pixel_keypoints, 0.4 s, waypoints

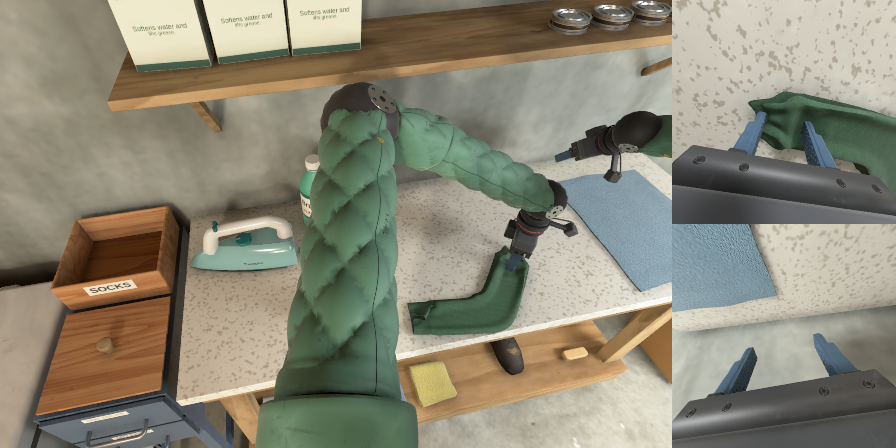R 649 -190 1023, -1 4 100, -97 24 -2, 80. L 457 89 975, 2 69 73, -47 65 -60, 50. Base. Camera 804, -2 -68 -73

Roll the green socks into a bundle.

R768378501754388501719401501 L690507498672565502676541496 B499500500
